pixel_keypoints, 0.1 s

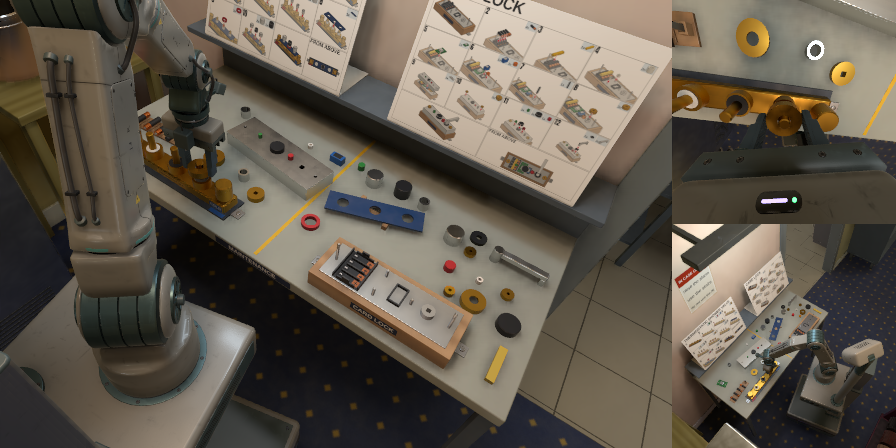R -289 -124 955, -10 66 74, 93 33 -17, 49. Base. Camera 745, 11 -66 -75

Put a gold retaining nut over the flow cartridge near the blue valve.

R357351514353414512377426514 B500500500
